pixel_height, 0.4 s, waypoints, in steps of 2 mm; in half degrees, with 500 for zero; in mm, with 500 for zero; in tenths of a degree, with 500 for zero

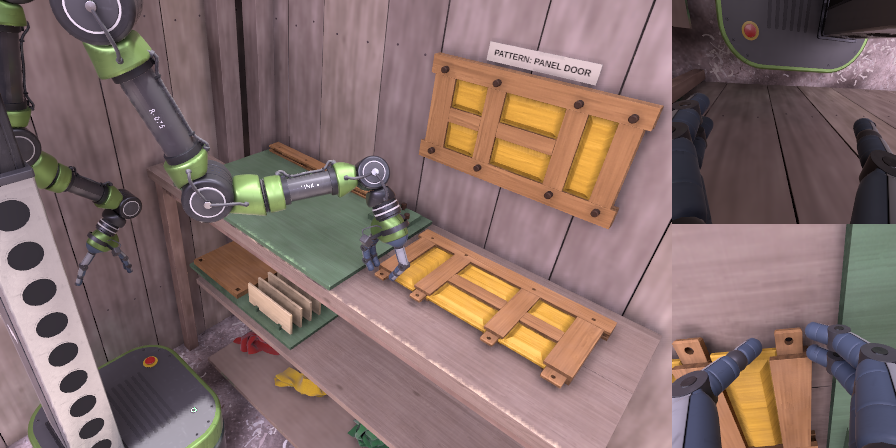R 145 688 876, -2 100 2, -72 -3 69, 40, tips 0 -29 145, 12 27 146, -12 28 146. L -669 956 1140, -12 98 -13, -68 -17 -72, 126, tips 0 75 145, 12 -74 147, -12 -74 147. Base. Camera 1574, 3 54 84, 100 -5 0

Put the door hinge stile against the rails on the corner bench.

R384255462500500501501t500500500i500500500m500500500 L103273309500500499500 B500500500
